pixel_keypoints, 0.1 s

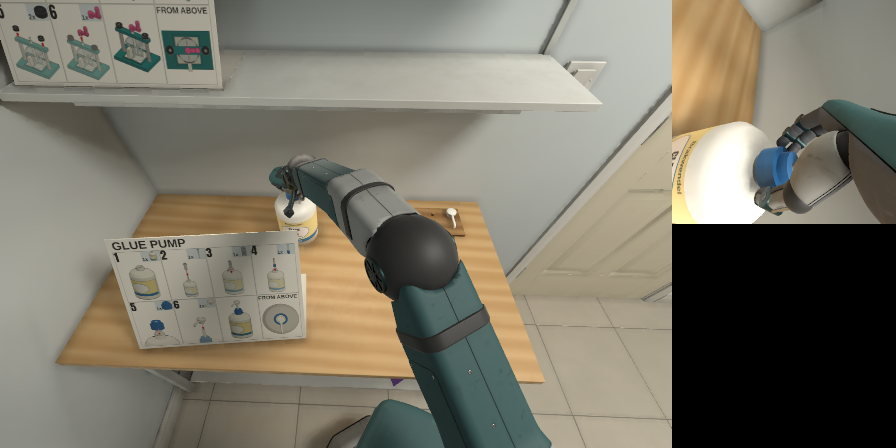R -126 -93 843, 20 29 94, -81 -49 32, 52, tips 15 13 125, 21 80 126, 4 80 125. Base. Head 34 50. Camera 779, 0 -64 -77

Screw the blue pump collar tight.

R440423501466461499445441502t500500500i500500500m500499500 B500500500 E499499
